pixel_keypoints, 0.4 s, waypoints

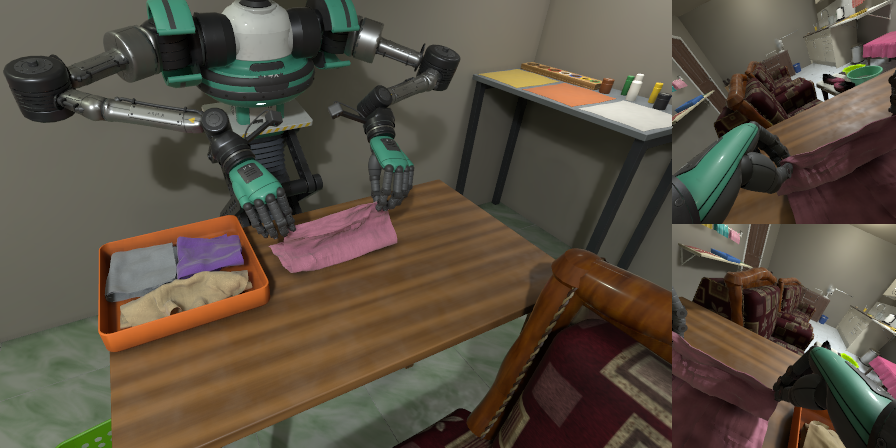R -91 4 756, 35 81 47, 44 29 -85, 0, tips 14 41 126, 22 49 125, 4 50 126, -13 47 122, -27 49 110. L 88 -42 835, -14 95 27, -45 -31 84, 0, tips 16 -44 122, 21 -57 125, 4 -57 125, -13 -53 122, -28 -55 109. Base. Camera 541, 1 -83 -56

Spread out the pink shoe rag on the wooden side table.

R416420555444500540447503540t503518494i498491497m500495497r500500500l500500500 L540384550531467538535470538t500495498i500506498m500501500r500500500l500500500 B500500500
